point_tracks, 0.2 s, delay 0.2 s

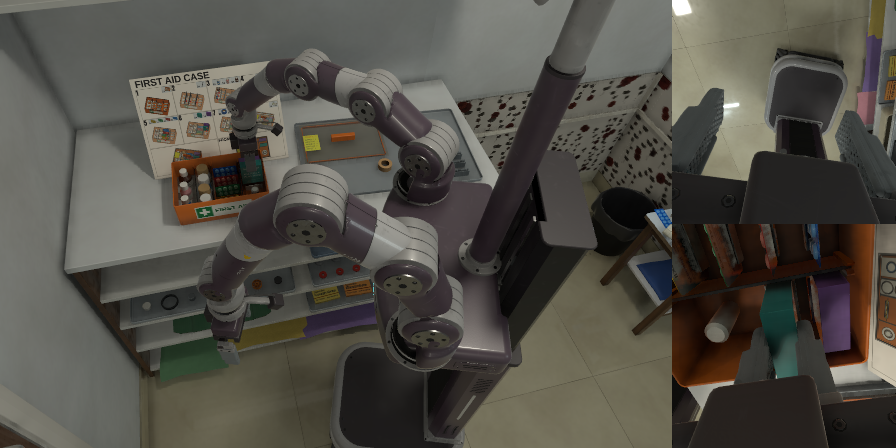R -250 -176 1471, -3 62 78, -23 -77 60, 22. L -200 227 1023, -2 61 79, 10 -79 61, 94. Base. Camera 1168, 2 -61 -80
0: (245.0, 131.8, 1.377)
1: (250.5, 168.0, 1.459)
2: (248.7, 158.0, 1.484)
10: (228.1, 306.2, 0.928)
11: (242.9, 309.2, 1.058)
12: (230.5, 360.9, 0.989)
base: (0.000, 0.000, 0.000)

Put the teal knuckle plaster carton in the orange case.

0: (245.4, 133.6, 1.382)
1: (250.7, 168.4, 1.466)
2: (249.4, 160.8, 1.486)
10: (227.9, 306.3, 0.928)
11: (242.8, 309.3, 1.058)
12: (230.4, 360.9, 0.989)
